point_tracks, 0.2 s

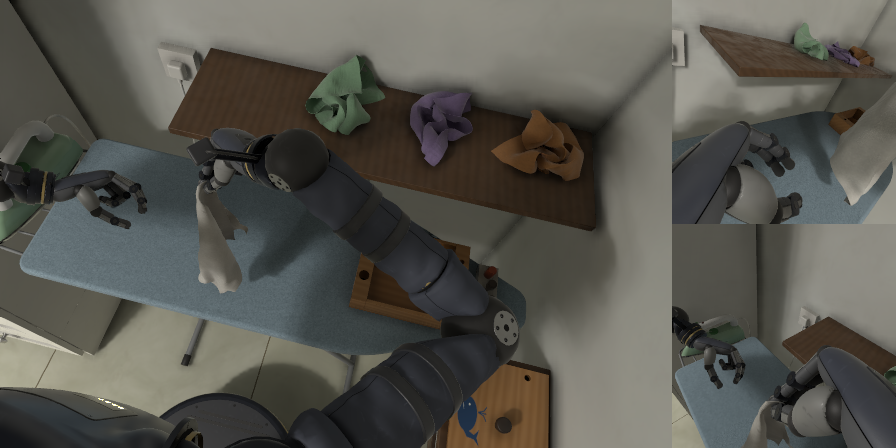R -191 -62 684, -53 51 67, -30 -86 42, 0, tips 15 42 125, 23 49 125, 5 49 127, -10 43 56, -22 42 51. L -390 -18 866, 65 68 34, -54 73 -42, 25, tips 15 -27 124, 24 -67 125, 7 -67 126, -10 -41 66, -21 -40 60. Base. Camera 1833, 7 -47 -88
0: (239.4, 130.2, 0.603)
1: (209.8, 187.5, 0.679)
2: (207.4, 176.7, 0.688)
3: (0.015, 0.042, 0.125)
4: (0.023, 0.049, 0.125)
5: (0.005, 0.049, 0.127)
6: (-0.010, 0.043, 0.056)
7: (-0.022, 0.042, 0.051)
10: (78.3, 168.7, 0.825)
11: (122.6, 222.3, 0.856)
12: (139.7, 205.4, 0.875)
13: (0.015, -0.027, 0.124)
14: (0.024, -0.067, 0.125)
15: (0.007, -0.067, 0.126)
16: (-0.010, -0.041, 0.066)
17: (-0.021, -0.040, 0.060)
base: (0.000, 0.000, 0.000)

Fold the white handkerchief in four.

0: (236.6, 126.5, 0.605)
1: (209.6, 187.3, 0.680)
2: (205.6, 176.8, 0.688)
3: (0.018, 0.067, 0.114)
4: (0.020, 0.036, 0.120)
5: (0.005, 0.035, 0.119)
6: (-0.010, 0.043, 0.055)
7: (-0.021, 0.041, 0.051)
10: (80.6, 168.2, 0.828)
11: (124.2, 222.0, 0.858)
12: (141.4, 205.3, 0.877)
16: (-0.010, -0.040, 0.065)
17: (-0.021, -0.040, 0.059)
